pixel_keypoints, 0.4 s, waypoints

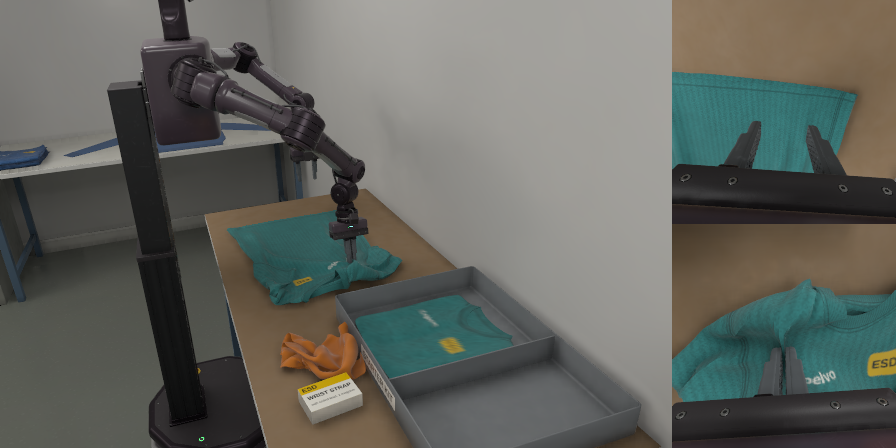R 48 106 1667, 11 97 23, -95 17 -28, 4. L -112 -182 2094, 5 91 40, 95 -17 27, 50. Base. Camera 1645, -5 -91 -40

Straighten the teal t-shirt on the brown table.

R509479503516536492512537493 L468384500 B500500500
